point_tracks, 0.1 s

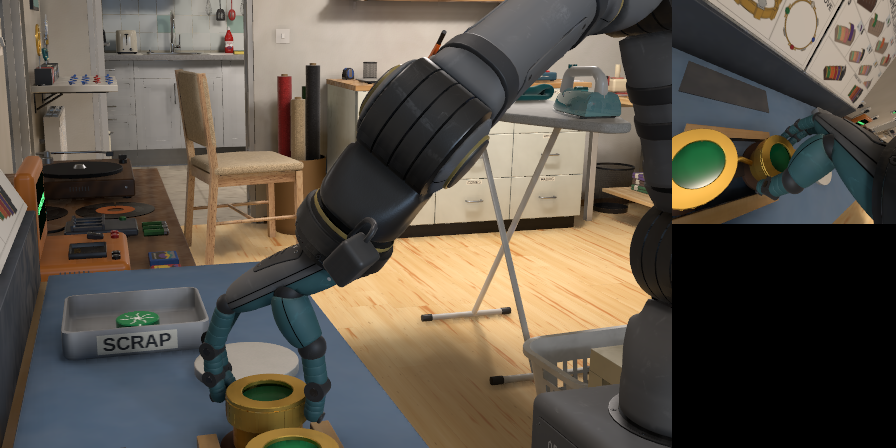R -48 117 576, 0 97 23, -89 -10 45, 61, tips 13 3 104, 17 76 105, 3 76 106. Camera 306, 1 -97 -23
0: (261.6, 223.2, 0.548)
1: (317.1, 405.7, 0.558)
2: (217.2, 382.7, 0.594)
3: (0.013, 0.003, 0.104)
4: (0.017, 0.076, 0.105)
5: (0.003, 0.076, 0.106)

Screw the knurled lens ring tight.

0: (262.0, 225.3, 0.547)
1: (325.5, 393.3, 0.578)
2: (208.1, 399.4, 0.571)
5: (0.003, 0.075, 0.106)
